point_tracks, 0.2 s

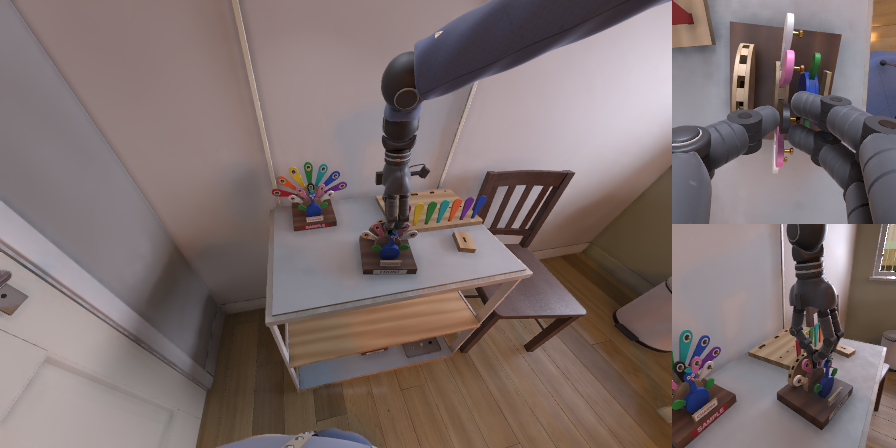R 160 -9 648, 7 80 59, 4 59 -80, 7, tips 0 -15 176, 15 15 177, -15 14 178. Base. Camera 1336, 0 -75 -66
0: (394.0, 182.0, 0.576)
1: (389.4, 217.1, 0.658)
2: (391.6, 222.6, 0.637)
3: (0.000, -0.015, 0.176)
4: (0.015, 0.015, 0.177)
5: (-0.015, 0.014, 0.178)
base: (0.000, 0.000, 0.000)

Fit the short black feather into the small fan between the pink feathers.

0: (394.5, 179.8, 0.572)
1: (389.7, 215.0, 0.655)
2: (392.2, 221.2, 0.631)
3: (0.000, -0.017, 0.176)
4: (0.015, 0.016, 0.177)
5: (-0.015, 0.017, 0.178)
